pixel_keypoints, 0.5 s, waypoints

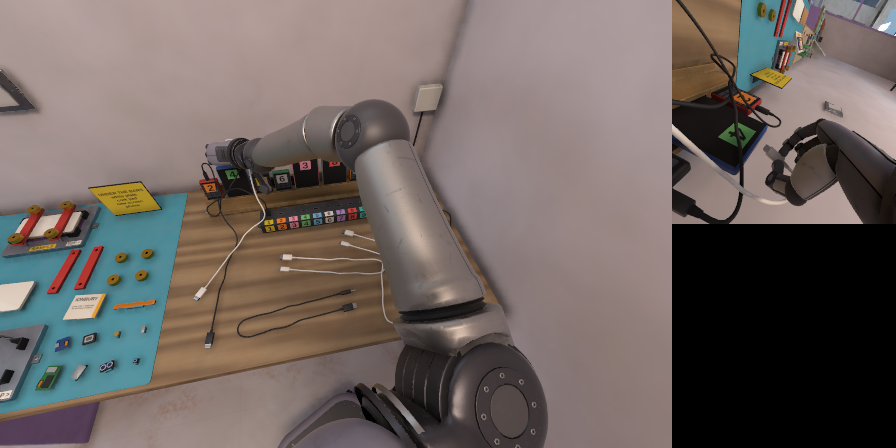R -282 -179 700, -21 -36 91, -98 11 -18, 1, tips 16 28 90, 16 47 92, 6 38 52, -8 37 47. Base. Head -35 52. Camera 1483, 0 -61 -79

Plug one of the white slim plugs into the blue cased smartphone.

R382420516393395500387396502t501507497i501494497m500500500r500500500 B500500500 E501500
